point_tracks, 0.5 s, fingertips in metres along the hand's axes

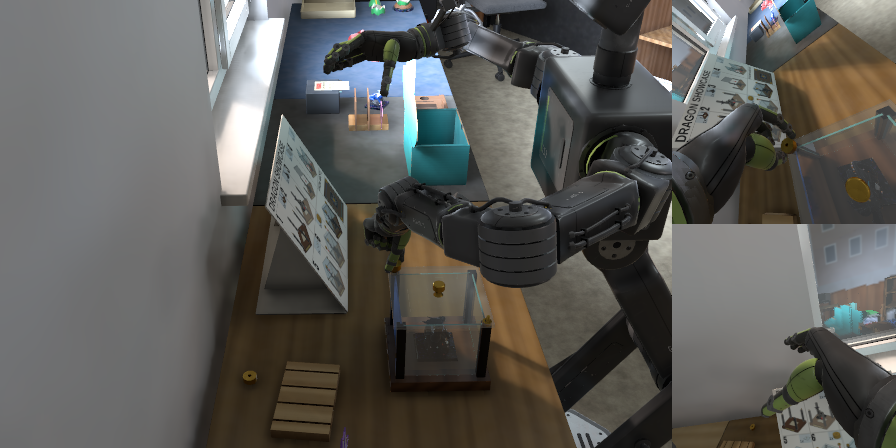R 39 -273 1296, -49 80 -34, -87 -48 13, 96, tips 15 -12 123, 21 106 124, 4 106 125, -13 107 122, -28 104 102. L 111 70 1318, 3 84 54, 15 53 -83, 2, tips 0 -35 124, 29 -60 125, 7 -45 69, -9 -41 62, -21 -41 56. Camera 1754, -2 -84 -54
0: (386.4, 29.1, 1.338)
1: (383.6, 89.4, 1.289)
2: (328.8, 60.9, 1.304)
3 thumb: (0.015, -0.012, 0.123)
4 index: (0.021, 0.106, 0.124)
5 middle: (0.004, 0.106, 0.125)
6 ring: (-0.013, 0.107, 0.122)
7 little: (-0.028, 0.104, 0.102)
10: (395.2, 205.6, 1.253)
11: (395.3, 263.7, 1.308)
12: (392.6, 256.9, 1.327)
13 thumb: (0.000, -0.035, 0.124)
14 index: (0.029, -0.060, 0.125)
15 middle: (0.007, -0.045, 0.069)
16 ring: (-0.009, -0.041, 0.062)
17 little: (-0.021, -0.041, 0.056)

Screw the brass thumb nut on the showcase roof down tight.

0: (386.3, 29.1, 1.338)
1: (383.6, 89.4, 1.289)
2: (328.7, 60.9, 1.304)
10: (394.9, 205.8, 1.253)
11: (395.8, 266.0, 1.303)
12: (391.6, 254.9, 1.333)
13 thumb: (0.015, -0.026, 0.124)
14 index: (0.015, -0.069, 0.125)
15 middle: (0.007, -0.045, 0.068)
16 ring: (-0.009, -0.041, 0.061)
